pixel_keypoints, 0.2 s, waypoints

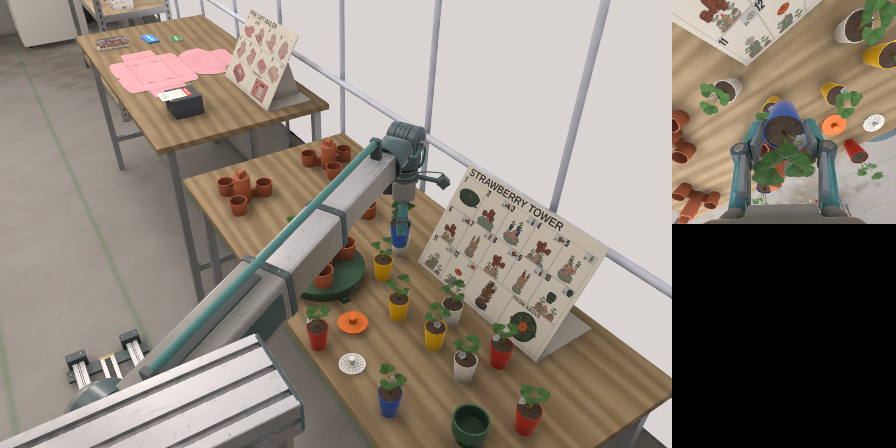R 157 -3 1400, 2 81 59, -3 59 -81, 49. Base. Camera 1729, -2 -81 -59

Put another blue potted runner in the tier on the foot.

R538421520537473517537494522
